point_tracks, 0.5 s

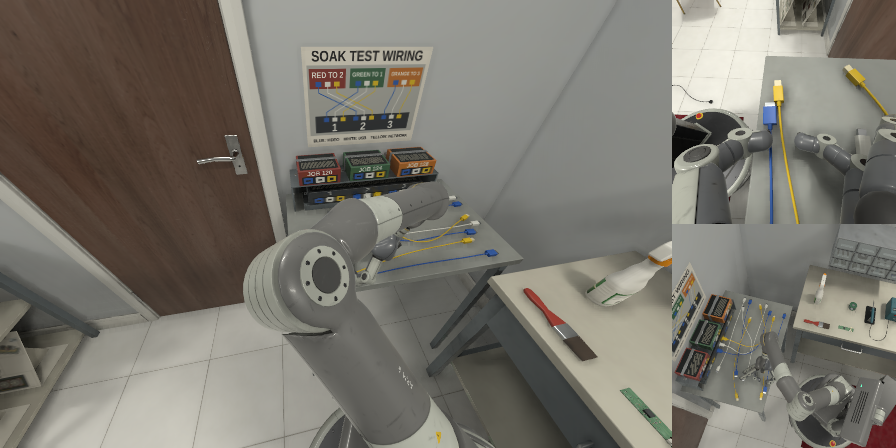R 36 129 645, -64 66 40, -20 -64 75, 26, tips 0 -26 158, 30 123 159, 0 23 160, -30 125 156. Base. Head 17 41. Camera 558, 1 -74 -67
0: (377.1, 241.6, 0.597)
1: (349.4, 274.3, 0.627)
2: (345.6, 261.7, 0.662)
3: (0.000, -0.026, 0.158)
4: (0.030, 0.123, 0.159)
5: (0.000, 0.023, 0.160)
6: (-0.030, 0.125, 0.156)
base: (0.000, 0.000, 0.000)
head: (0.289, 0.721)

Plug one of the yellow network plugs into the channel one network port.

0: (386.9, 262.7, 0.545)
1: (356.2, 297.3, 0.575)
2: (351.6, 282.5, 0.609)
4: (0.030, 0.125, 0.156)
